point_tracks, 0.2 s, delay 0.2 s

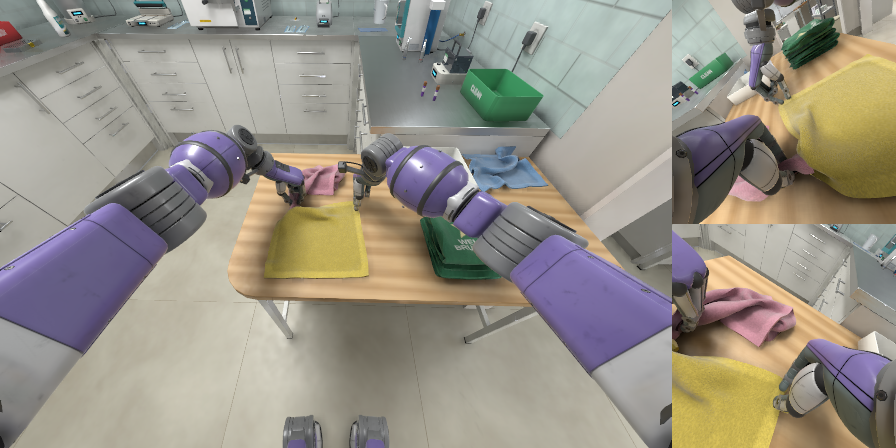R 62 -60 676, -11 78 62, -1 -62 78, 1, tips 15 35 124, 16 59 125, 6 43 74, -10 40 66. L -126 -68 682, 1 65 76, -97 19 -15, 0, tips 16 -37 123, 16 -58 124, 7 -45 63, -10 -44 56. Base. Head 0 52. Camera 1311, 0 -62 -78
0: (362.6, 165.9, 0.602)
1: (355.7, 205.1, 0.668)
2: (355.1, 201.3, 0.685)
3: (0.015, 0.035, 0.124)
4: (0.016, 0.059, 0.125)
5: (0.006, 0.043, 0.074)
6: (-0.010, 0.040, 0.066)
10: (286.9, 167.6, 0.590)
11: (290.5, 201.1, 0.680)
12: (297.0, 199.9, 0.683)
13: (0.016, -0.037, 0.123)
14: (0.016, -0.058, 0.124)
15: (0.007, -0.045, 0.063)
16: (-0.010, -0.044, 0.056)
base: (0.000, 0.000, 0.000)
head: (-0.002, 0.902)

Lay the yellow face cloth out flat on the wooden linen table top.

0: (362.8, 167.9, 0.608)
1: (356.2, 207.4, 0.670)
2: (355.5, 202.4, 0.692)
4: (0.013, 0.073, 0.127)
5: (0.006, 0.044, 0.074)
6: (-0.010, 0.039, 0.066)
10: (285.9, 161.7, 0.575)
11: (289.6, 196.8, 0.665)
12: (296.3, 195.6, 0.668)
13: (0.017, -0.047, 0.120)
14: (0.018, -0.048, 0.121)
15: (0.007, -0.044, 0.063)
16: (-0.010, -0.043, 0.056)
